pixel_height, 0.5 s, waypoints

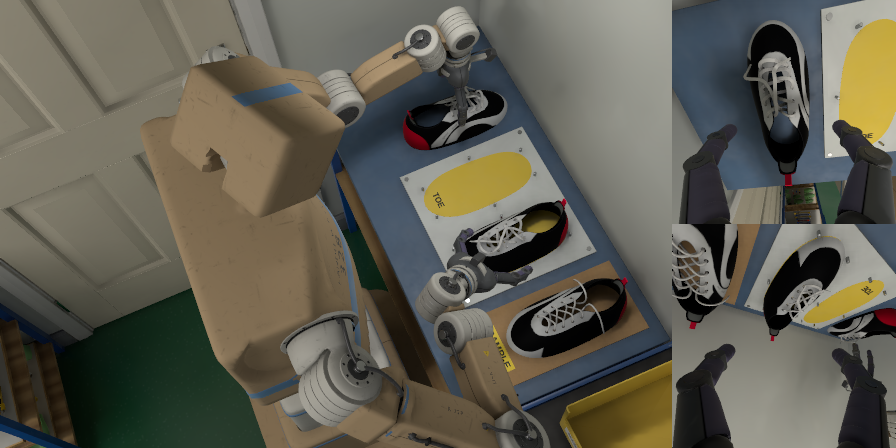R 126 1466 595, 48 64 60, -78 0 63, 115, tips 0 -66 146, 0 65 147. L 65 1540 998, -4 100 1, 26 2 -97, 113, tips 0 66 146, 0 -64 147. Base. Camera 1660, -11 90 41, 99 12 0

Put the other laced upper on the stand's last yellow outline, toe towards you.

R496251194500500500499t500499500i500501500 L447107064495490507500t500500500i500500500 B500500500
